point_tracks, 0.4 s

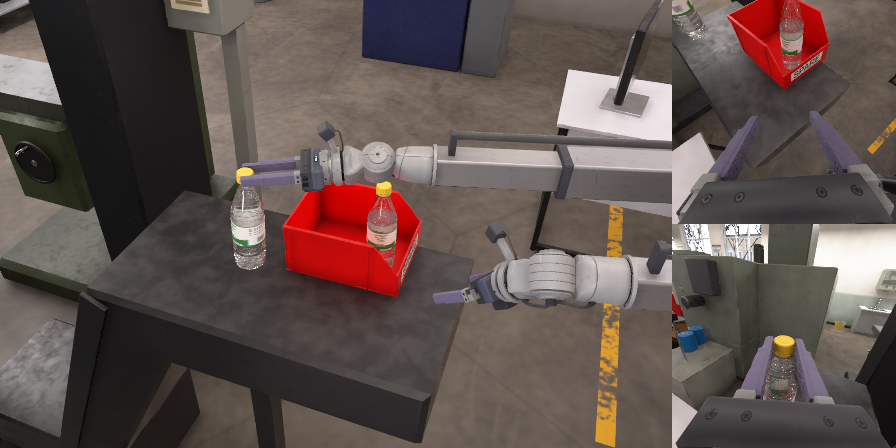R -161 -91 1101, -100 9 2, -4 -62 78, 31. L 219 116 1078, -38 18 91, 84 -34 42, 76. Camera 936, 0 -78 -63
0: (312.3, 167.6, 1.098)
1: (246.1, 181.4, 1.081)
2: (248.2, 166.0, 1.121)
10: (499.1, 281.8, 0.969)
11: (476.9, 277.7, 1.098)
12: (436.6, 298.1, 1.058)

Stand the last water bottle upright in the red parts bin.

0: (319.5, 164.5, 1.098)
1: (253.7, 172.3, 1.088)
2: (254.2, 166.2, 1.104)
10: (499.5, 281.7, 0.969)
11: (477.3, 277.5, 1.098)
12: (437.0, 298.0, 1.058)
